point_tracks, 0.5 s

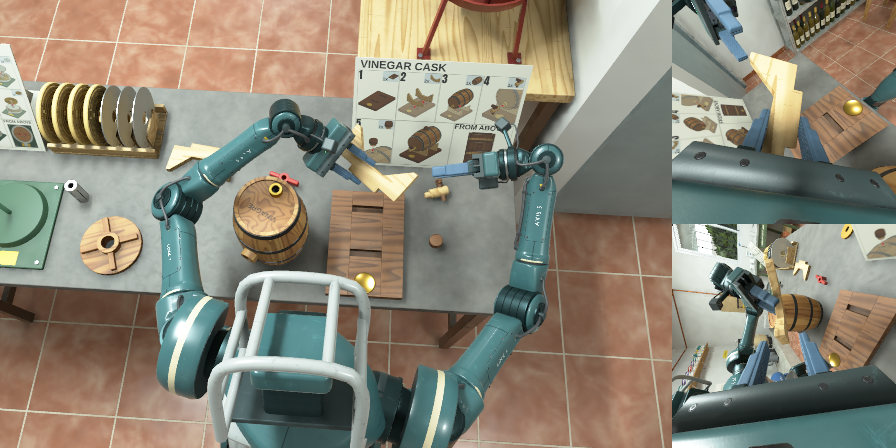R 217 -108 1175, -93 9 34, 34 -3 94, 42. L 56 -116 1217, 75 45 48, -61 75 25, 39. Base. Camera 1377, 0 -36 -93
0: (498.8, 164.2, 1.134)
1: (436.6, 170.4, 1.146)
2: (441.7, 172.1, 1.204)
10: (318.5, 140.5, 1.158)
11: (352.7, 179.8, 1.224)
12: (369.7, 158.5, 1.209)
base: (0.000, 0.000, 0.000)

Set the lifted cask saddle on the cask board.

0: (472.6, 171.4, 1.145)
1: (411.2, 176.7, 1.158)
2: (417.6, 178.2, 1.216)
10: (318.5, 140.4, 1.158)
11: (358.2, 172.8, 1.219)
12: (364.3, 165.3, 1.214)
